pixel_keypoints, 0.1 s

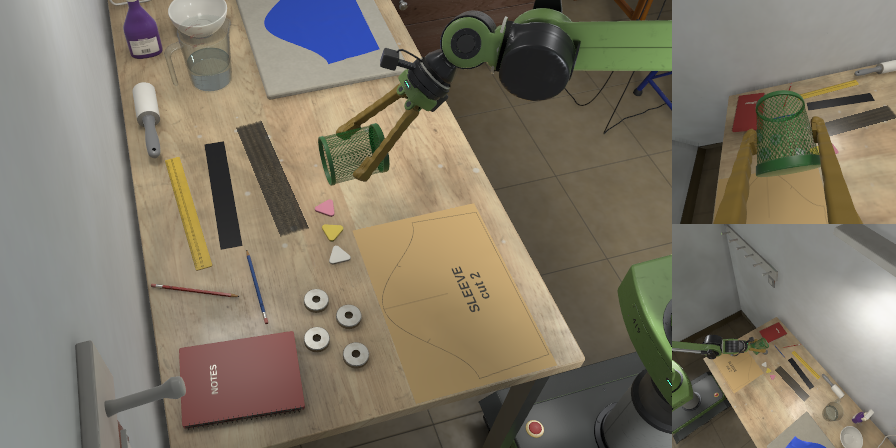R 29 -117 1144, -65 60 47, -28 -76 58, 81. Camera 1163, 0 -60 -80

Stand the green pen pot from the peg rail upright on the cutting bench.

R571301541529401542513345536
